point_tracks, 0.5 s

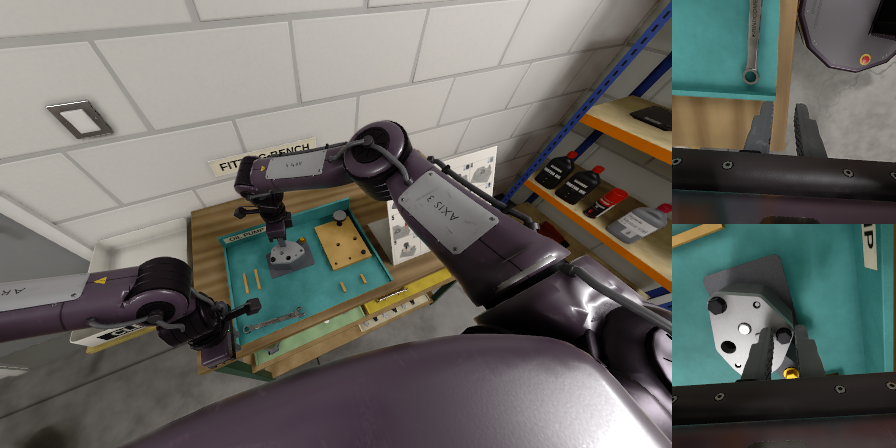R -172 51 719, 0 61 79, -19 -78 60, 20. L -240 279 530, 0 61 79, 37 74 -56, 20. Base. Camera 1489, 0 -61 -79
0: (273.4, 214.8, 0.624)
1: (281.8, 244.1, 0.707)
2: (281.2, 233.7, 0.731)
10: (211.6, 329.3, 0.435)
11: (234.7, 349.9, 0.519)
12: (232.8, 332.5, 0.541)
base: (0.000, 0.000, 0.000)

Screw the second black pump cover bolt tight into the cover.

0: (273.3, 214.9, 0.623)
1: (287.2, 240.4, 0.715)
2: (275.8, 237.1, 0.722)
10: (211.9, 329.2, 0.435)
11: (234.9, 349.9, 0.519)
12: (232.9, 332.4, 0.541)
